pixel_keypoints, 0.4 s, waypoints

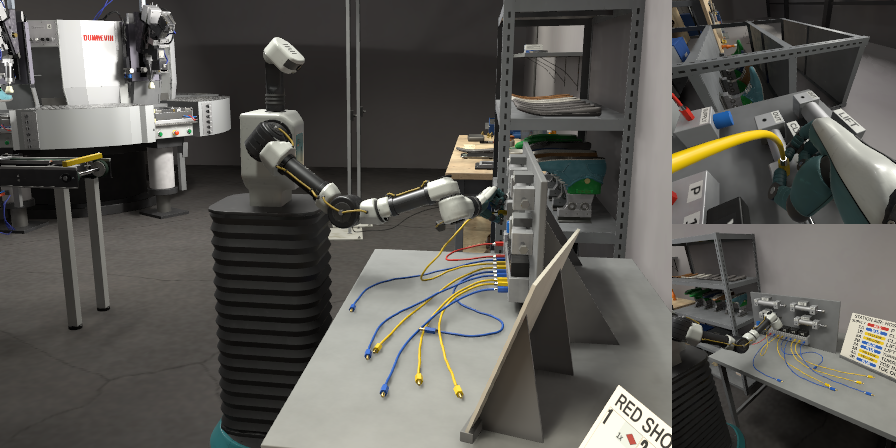R 502 -32 2102, 86 41 31, 15 -78 61, 3, tips 21 33 106, 19 58 106, 7 45 63, -10 43 56, -22 42 51. Base. Camera 651, -1 -97 -22

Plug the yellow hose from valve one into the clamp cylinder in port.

R634457501666485502666480500t499522487i504481490m500500500r500500501l500500500 B501500500
